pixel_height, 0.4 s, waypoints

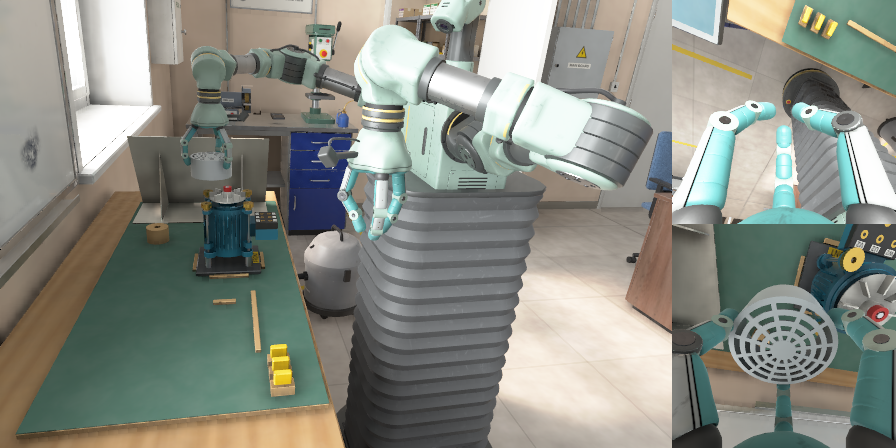R -315 314 1238, -1 100 0, -11 0 -99, 100, tips 0 -58 147, 50 28 147, -50 28 147. L 72 259 673, 0 100 0, -90 0 44, 22, tips 0 19 147, 16 -9 147, -16 -9 146. Base. Camera 576, 2 36 93, 100 -6 0

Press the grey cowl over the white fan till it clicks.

R223157292500487500485t500521499i472485496m529484496 L372225317500500500499t500501501i500500500m500500501 B500500500
